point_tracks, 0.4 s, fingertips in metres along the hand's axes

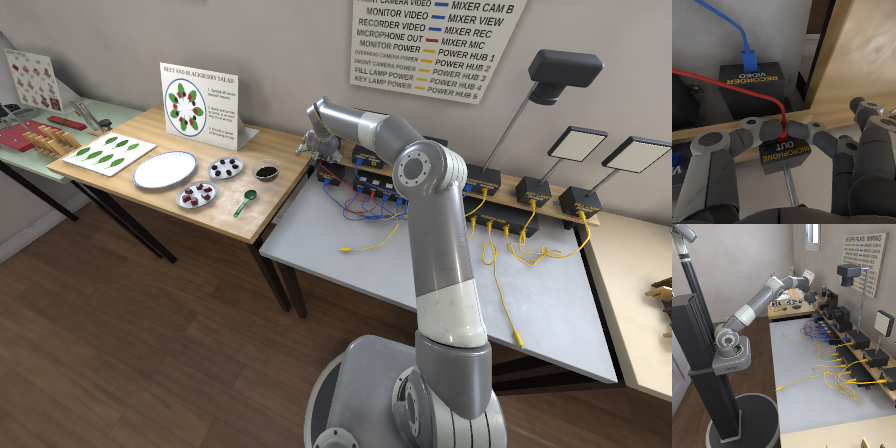R -56 -276 950, -8 14 99, -90 -43 -1, 4, tips 0 -15 158, 30 94 176, 0 12 161, -30 95 176. Base. Head 16 52. Camera 701, 0 -62 -79
0: (321.9, 141.1, 0.832)
1: (323.8, 156.6, 0.950)
2: (318.6, 154.1, 0.950)
3 thumb: (0.000, -0.015, 0.158)
4 index: (0.030, 0.094, 0.176)
5 middle: (0.000, 0.012, 0.161)
6 ring: (-0.030, 0.095, 0.176)
base: (0.000, 0.000, 0.000)
head: (0.281, 0.906)

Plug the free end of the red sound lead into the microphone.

0: (323.8, 139.9, 0.837)
1: (325.0, 155.1, 0.956)
2: (320.6, 153.0, 0.955)
3 thumb: (0.000, 0.007, 0.141)
4 index: (0.030, 0.095, 0.176)
5 middle: (0.000, -0.021, 0.135)
6 ring: (-0.030, 0.094, 0.176)
head: (0.282, 0.906)
